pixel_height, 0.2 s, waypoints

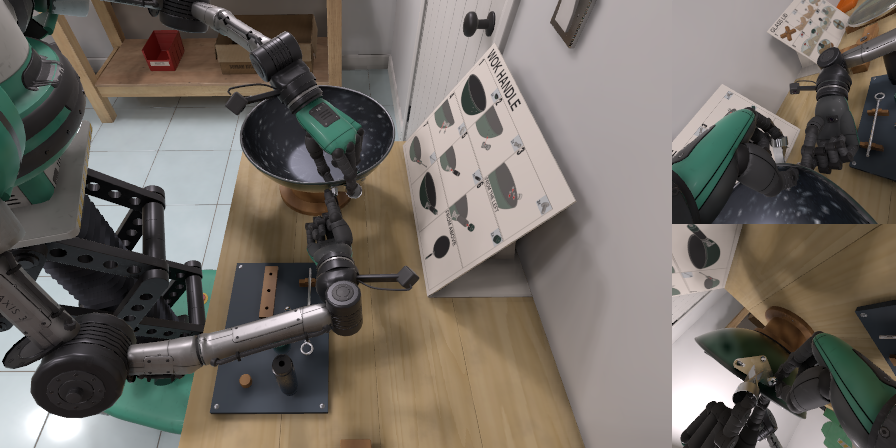R -15 518 474, -18 -43 88, -1 90 43, 0, tips 13 39 122, 19 50 125, 6 45 65, -10 42 57, -22 41 52. L 0 483 472, 17 97 -16, -70 23 68, 21, tips 14 -23 124, 15 -73 125, 6 -45 63, -10 -43 56, -22 -41 51. Base. Camera 646, -1 78 62, 100 1 0

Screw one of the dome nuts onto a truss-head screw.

R329196129498497507500t504519492i503478489m500499502r500500503l501499502 L337183162500500500486t502487497i502518496m500500501r500500500l501500501 B500500500
